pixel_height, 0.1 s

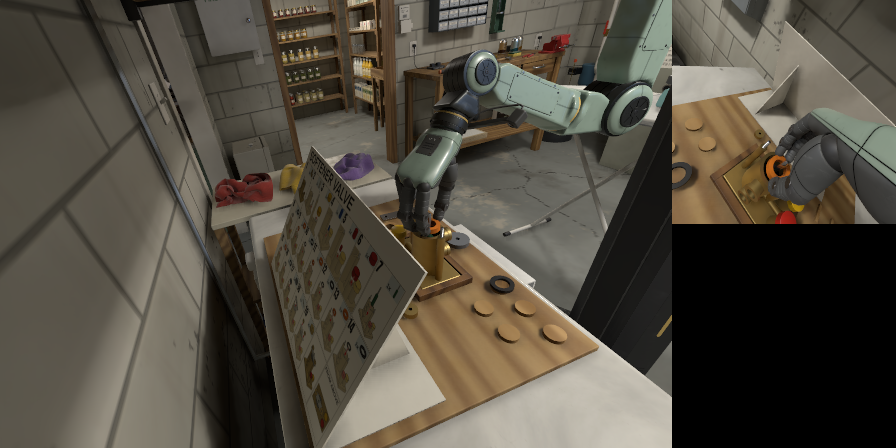R 135 333 486, 0 100 0, -79 0 -62, 34, tips 19 26 149, 31 79 150, 9 80 150, -14 52 67. Base. Camera 476, -7 55 83, 99 13 0

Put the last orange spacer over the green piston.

R427221139500500500485t501513498i499494499m499494498r500500500 B500500500
